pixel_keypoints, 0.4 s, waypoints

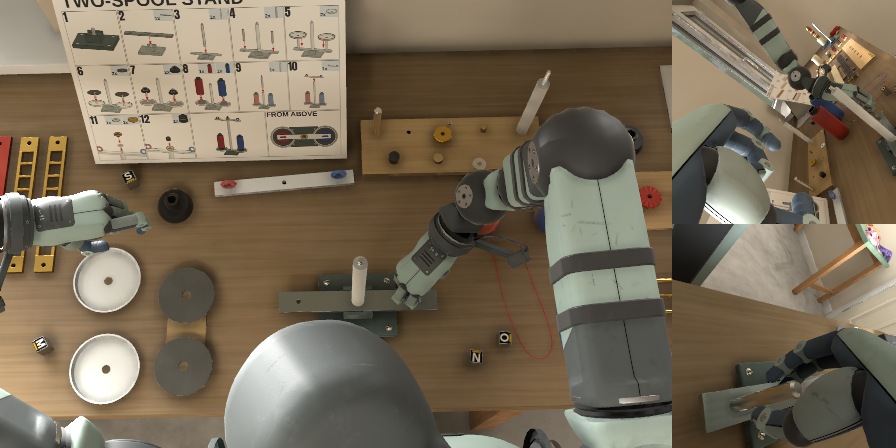R 122 95 1116, 1 34 94, -76 61 -21, 21, tips 12 23 104, 20 56 105, 5 56 105, -9 34 55. L -248 18 914, 42 22 88, -88 35 33, 28, tips 13 -11 90, 13 -67 91, 5 -36 62, -8 -34 55. Base. Camera 1935, -1 -35 -94

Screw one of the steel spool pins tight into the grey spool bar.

R591561500585582500580611500t500506500i500493500m500494500r500500500 L217486500275532500309509499t499501500i499499500m500499500r500500499 B500500500
